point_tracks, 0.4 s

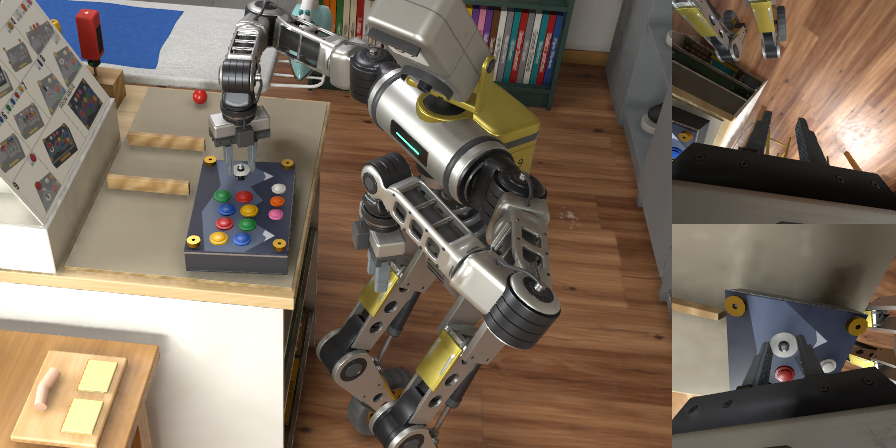R -190 -116 1848, -4 76 65, 93 -21 30, 34. L 69 86 1528, -4 76 65, 22 64 -74, 34. Base. Camera 2071, 4 -76 -65
0: (238.1, 114.9, 1.770)
1: (226.7, 167.7, 1.839)
2: (252.8, 162.5, 1.856)
10: (381.6, 219.6, 1.450)
11: (380.8, 286.2, 1.509)
12: (372.4, 263.9, 1.548)
base: (0.000, 0.000, 0.000)

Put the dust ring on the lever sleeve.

0: (238.4, 122.4, 1.781)
1: (224.5, 175.1, 1.849)
2: (255.7, 168.8, 1.869)
